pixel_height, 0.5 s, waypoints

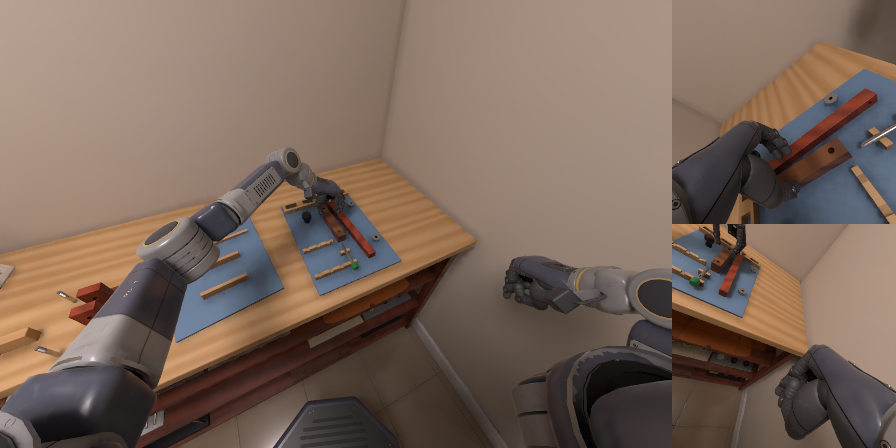R 364 441 222, 0 100 -1, -9 1 100, 0, tips 21 44 80, 17 48 124, 6 44 75, -10 40 66, -22 38 59. L -19 502 548, 3 100 2, -89 4 -44, 36, tips 15 -22 124, 24 -72 126, 6 -73 125, -10 -40 66, -21 -39 59. Base. Camera 573, 0 72 70, 100 0 0

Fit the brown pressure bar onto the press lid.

R509294132t500499500i500500500m500500499r500499500l500500500 L330219035500501500501t500500500i500500500m500500500r500500499l500500500 B500500500
